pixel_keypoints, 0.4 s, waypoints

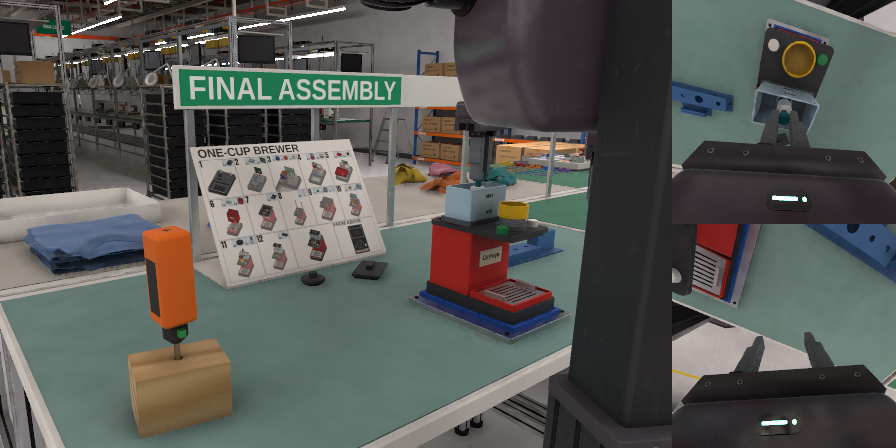R 478 -52 1014, -1 97 23, 38 -21 90, 58. L 251 -91 957, -1 97 23, -68 16 -72, 14. Base. Camera 374, 1 -97 -23

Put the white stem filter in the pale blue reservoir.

R763360499 L645325502636431505644428500 B500500500
